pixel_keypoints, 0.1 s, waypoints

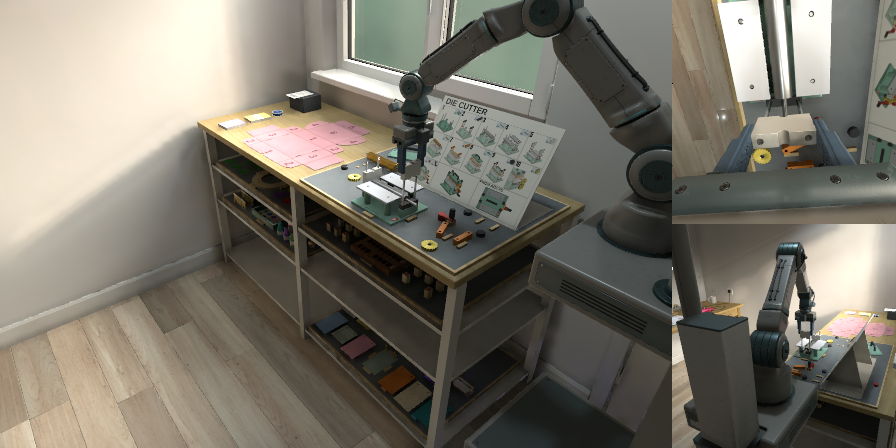R 209 -163 1327, 2 85 52, 79 -33 51, 63. Base. Camera 738, -2 -85 -52

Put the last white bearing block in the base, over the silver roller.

R576351501564418503583407499 B501500500
